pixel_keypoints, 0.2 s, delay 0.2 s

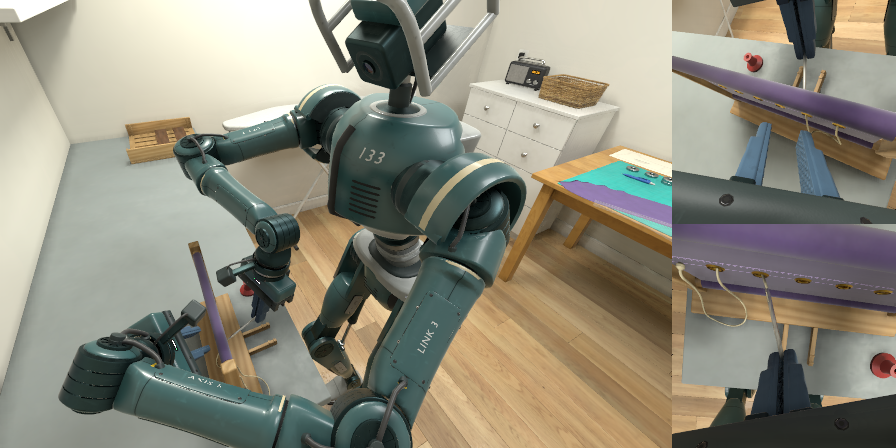R -160 186 651, -28 82 50, -74 -52 43, 2. L -243 206 552, 7 20 98, 54 82 -20, 26. Base. Camera 685, 3 -80 -60

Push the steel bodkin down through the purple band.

R416522513415597511409592502 L313658476363654487343627479 B500500500
